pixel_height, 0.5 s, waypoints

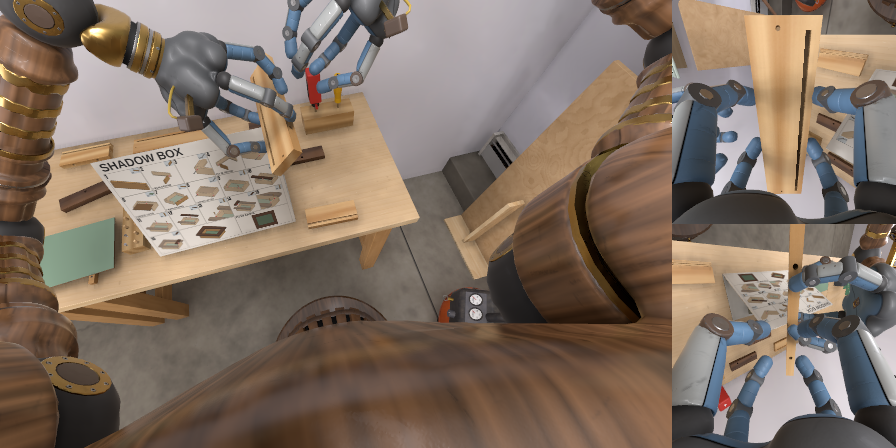R -47 292 445, -67 72 -19, -68 -49 54, 55, tips 0 -37 179, 37 0 179, 0 37 179, -37 0 179. L -123 350 387, 68 71 18, -28 48 -84, 90, tips 0 56 178, 55 -1 178, 2 -54 178, -55 2 178. Base. Camera 743, 0 91 42, 100 0 0

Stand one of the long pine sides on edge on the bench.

R301072441500502503501t500501500i500500501m500501501r500500501 L269124377504503501485t500489498i483512495m488516495r516488495 B500500500
